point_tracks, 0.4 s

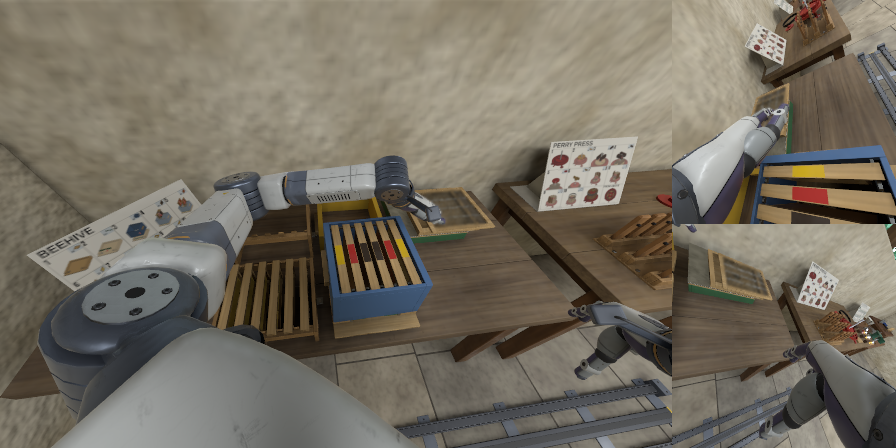R 445 212 406, 0 69 72, 58 -59 56, 96, tips 15 -12 123, 24 106 124, 7 107 125, -10 40 66, -22 39 60. L 206 14 619, 0 70 72, -84 39 -38, 30, tips 62 -99 76, 26 -140 100, 5 -148 108, -18 -140 103, -42 -113 94. Base. Head 36 46. Camera 743, 0 -70 -72
0: (647.2, 313.5, 0.320)
1: (582.0, 370.8, 0.373)
2: (579.6, 314.1, 0.439)
3: (0.015, -0.012, 0.123)
4: (0.024, 0.106, 0.124)
5: (0.007, 0.107, 0.125)
6: (-0.010, 0.040, 0.066)
7: (-0.022, 0.039, 0.060)
10: (421.4, 193.9, 0.533)
11: (403.0, 231.9, 0.610)
12: (415.9, 224.6, 0.629)
13: (0.062, -0.099, 0.076)
14: (0.026, -0.140, 0.100)
15: (0.005, -0.148, 0.108)
16: (-0.018, -0.140, 0.103)
17: (-0.042, -0.113, 0.094)
base: (0.000, 0.000, 0.000)
head: (0.620, 0.801)

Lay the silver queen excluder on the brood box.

0: (647.2, 313.5, 0.319)
1: (582.0, 370.9, 0.373)
2: (579.6, 314.1, 0.439)
3: (0.015, -0.011, 0.123)
7: (-0.021, 0.039, 0.060)
10: (421.3, 193.9, 0.533)
11: (406.8, 229.7, 0.616)
12: (412.0, 226.7, 0.623)
13: (0.046, -0.085, 0.092)
14: (0.030, -0.119, 0.116)
15: (0.005, -0.043, 0.095)
16: (-0.012, -0.050, 0.106)
17: (-0.031, -0.063, 0.102)
head: (0.617, 0.801)
